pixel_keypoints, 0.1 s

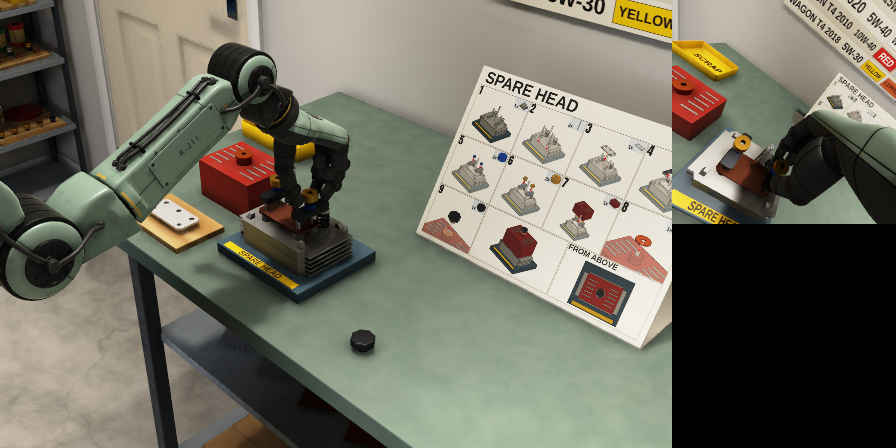R -41 -49 1293, 0 85 53, 75 -35 56, 27, tips 19 34 148, 31 80 150, 7 80 150, -13 51 70. Base. Camera 785, 0 -85 -53

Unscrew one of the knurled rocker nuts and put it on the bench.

R471341501456454504486444497t500499501i500501500m501501500r500499507
